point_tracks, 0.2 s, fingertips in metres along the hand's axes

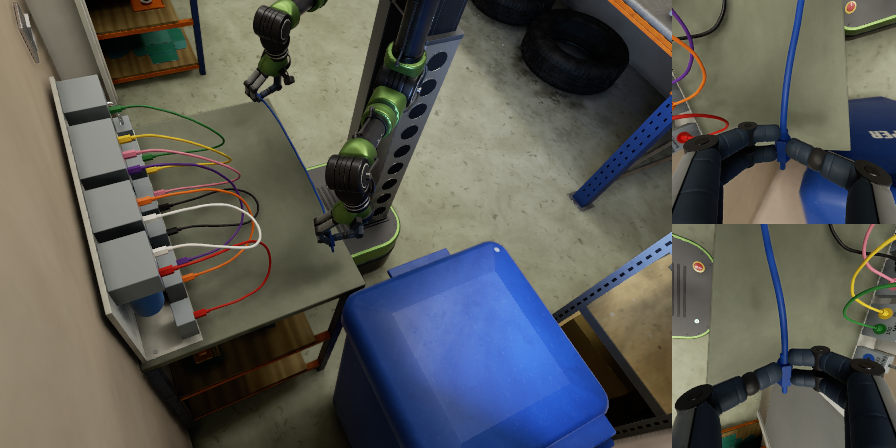R -222 -355 1340, -48 69 55, -58 23 -78, 5, tips 0 -10 125, 12 11 131, -12 12 131. L -14 38 1128, -45 57 69, 88 15 45, 5, tips 0 10 126, 12 -11 131, -12 -12 131. Base. Camera 1084, 14 -52 -84
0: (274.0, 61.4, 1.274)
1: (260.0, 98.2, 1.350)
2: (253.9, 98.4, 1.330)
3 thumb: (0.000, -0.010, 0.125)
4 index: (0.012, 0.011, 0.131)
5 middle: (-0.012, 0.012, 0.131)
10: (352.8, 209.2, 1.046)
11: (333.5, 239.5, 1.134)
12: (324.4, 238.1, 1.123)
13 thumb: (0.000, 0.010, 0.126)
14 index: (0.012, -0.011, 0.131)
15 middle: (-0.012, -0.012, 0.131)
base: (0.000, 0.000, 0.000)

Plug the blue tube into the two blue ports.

0: (272.1, 54.0, 1.257)
1: (255.9, 93.1, 1.321)
2: (252.1, 93.4, 1.303)
3 thumb: (0.000, 0.003, 0.117)
4 index: (0.012, -0.003, 0.122)
5 middle: (-0.012, -0.004, 0.122)
10: (350.3, 193.7, 1.030)
11: (325.7, 224.0, 1.113)
12: (318.5, 220.9, 1.106)
13 thumb: (0.000, -0.003, 0.117)
14 index: (0.012, 0.002, 0.122)
15 middle: (-0.012, 0.004, 0.122)
